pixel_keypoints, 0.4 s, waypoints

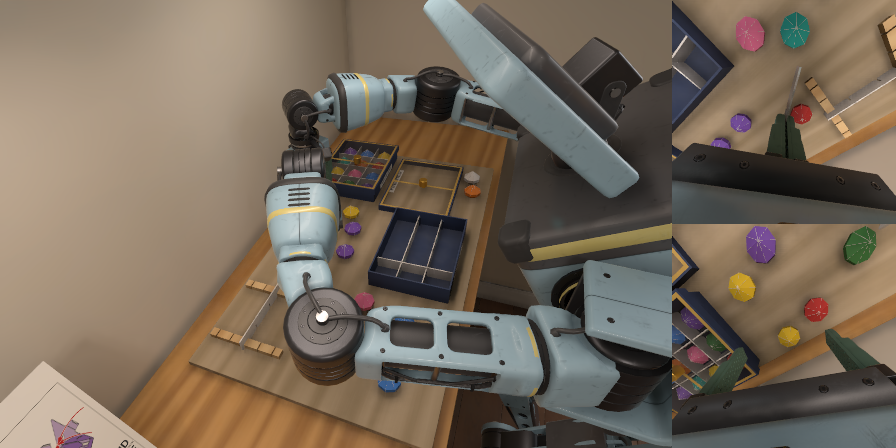R -60 -90 1036, 9 76 65, -66 53 -53, 110. L -41 61 853, 7 75 66, -96 22 -15, 1. Base. Camera 693, -9 -76 -65

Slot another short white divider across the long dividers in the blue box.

R469382500 L534446538531516533536511537 B500500500
